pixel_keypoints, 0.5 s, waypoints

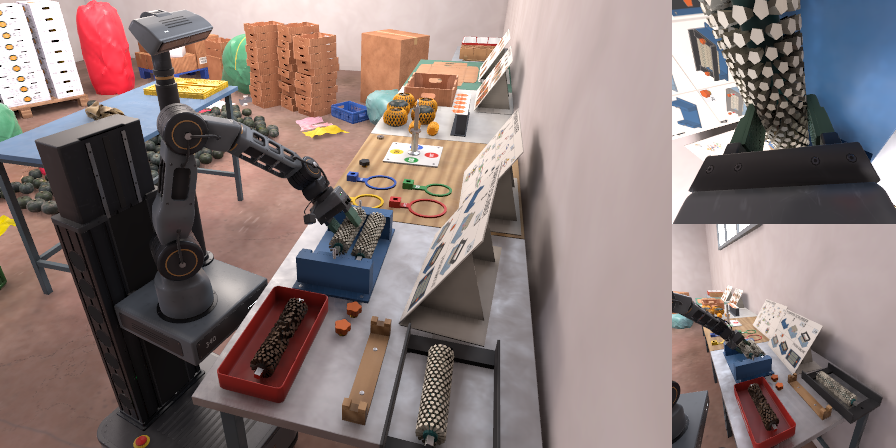R 33 7 1299, 64 75 17, -72 49 49, 51. Base. Camera 757, -1 -86 -51

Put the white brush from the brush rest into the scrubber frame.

R482457500519498504503513502 B500500500
